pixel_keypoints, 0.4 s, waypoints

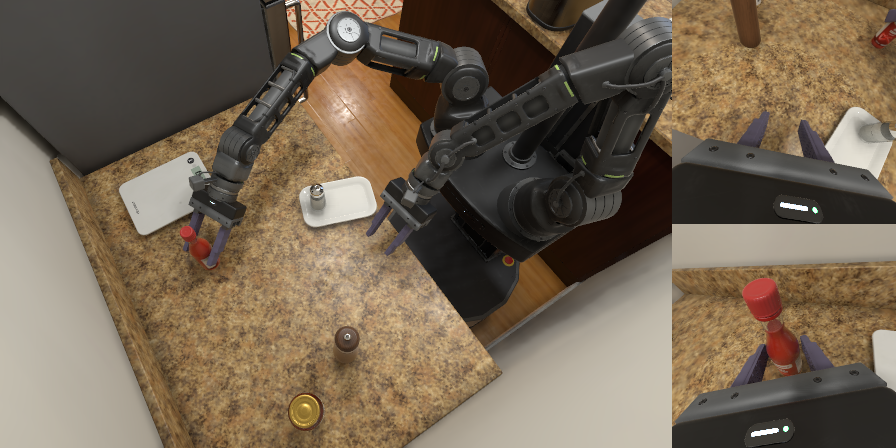R -305 65 940, -40 87 28, -86 -47 22, 57. L 104 37 959, -42 68 60, -65 -68 32, 51. Camera 958, 0 -42 -91

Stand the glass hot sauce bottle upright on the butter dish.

R382473500374551502356534497 L571467500
